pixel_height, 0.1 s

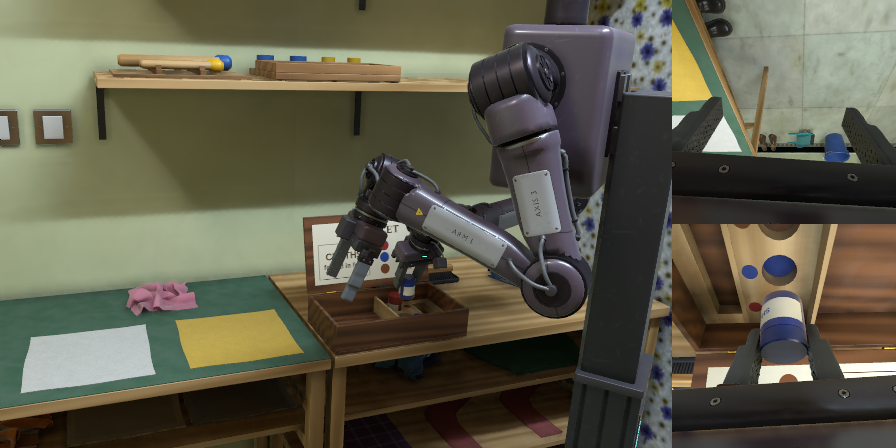R 191 546 1460, -20 90 39, -89 0 -45, 37. L 24 408 1078, -37 92 -9, 22 0 -97, 110. Base. Camera 662, 1 27 96, 100 -4 0

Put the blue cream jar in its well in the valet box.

R404291086500500500496 L340281253500500500500 B500500500
